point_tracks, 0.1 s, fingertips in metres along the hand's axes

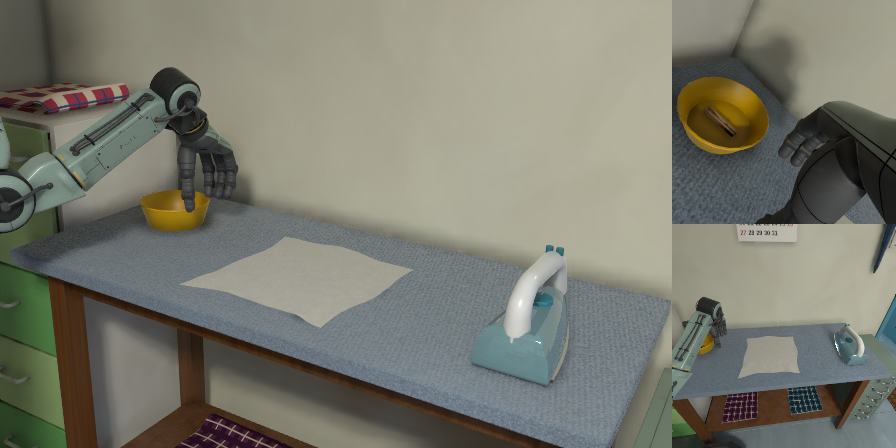R -269 -58 1530, -2 94 34, 31 -32 90, 75, tips 19 4 149, 27 98 150, 5 99 150, -16 98 146. Camera 560, 2 -94 -33
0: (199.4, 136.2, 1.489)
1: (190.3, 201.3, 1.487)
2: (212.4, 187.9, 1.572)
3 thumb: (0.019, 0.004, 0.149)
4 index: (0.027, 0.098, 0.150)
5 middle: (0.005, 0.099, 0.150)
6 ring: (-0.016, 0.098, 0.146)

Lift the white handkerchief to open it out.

0: (211.7, 143.1, 1.450)
1: (205.1, 208.9, 1.453)
2: (221.3, 197.0, 1.527)
3 thumb: (0.019, 0.015, 0.149)
4 index: (0.027, 0.093, 0.150)
5 middle: (0.005, 0.094, 0.150)
6 ring: (-0.016, 0.093, 0.146)
